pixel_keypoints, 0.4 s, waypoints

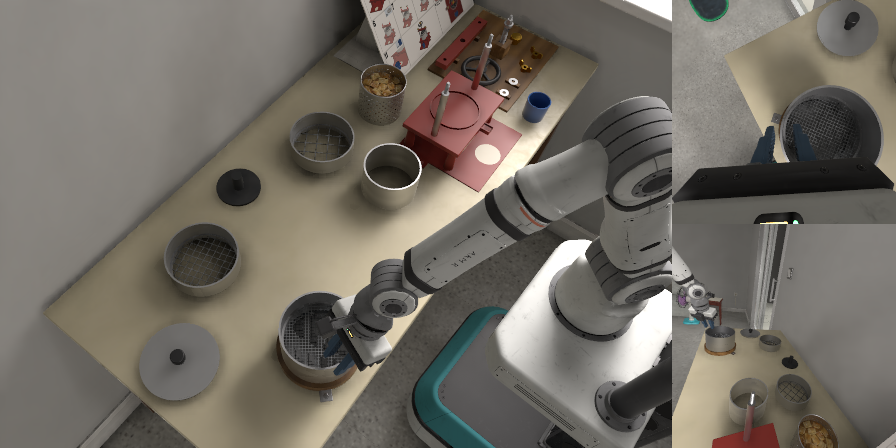R 0 236 1020, -39 63 67, -50 -76 42, 25. Camera 1879, 4 -51 -86

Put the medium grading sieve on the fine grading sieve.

R490596492470670491457637491
